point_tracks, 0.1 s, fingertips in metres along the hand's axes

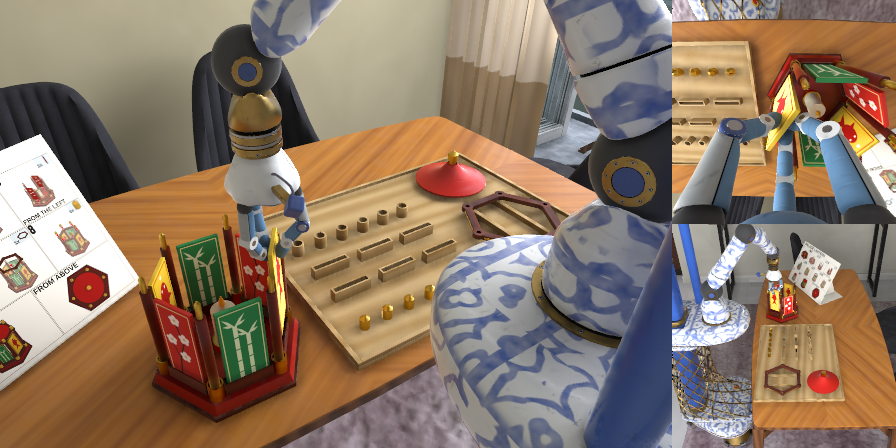R -87 33 697, 3 82 57, -100 3 1, 0, tips 0 -10 145, 5 5 145, -5 5 144. Base. Camera 1366, -1 -82 -57
0: (259.8, 169.0, 0.629)
1: (277.7, 247.7, 0.697)
2: (262.4, 248.2, 0.697)
3 thumb: (0.000, -0.010, 0.145)
4 index: (0.005, 0.005, 0.145)
5 middle: (-0.005, 0.005, 0.144)
base: (0.000, 0.000, 0.000)

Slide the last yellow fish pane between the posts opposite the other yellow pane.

0: (261.8, 180.9, 0.639)
1: (291.3, 256.9, 0.707)
2: (251.3, 258.0, 0.708)
3 thumb: (0.000, 0.018, 0.125)
4 index: (-0.026, -0.015, 0.114)
5 middle: (0.024, -0.014, 0.115)
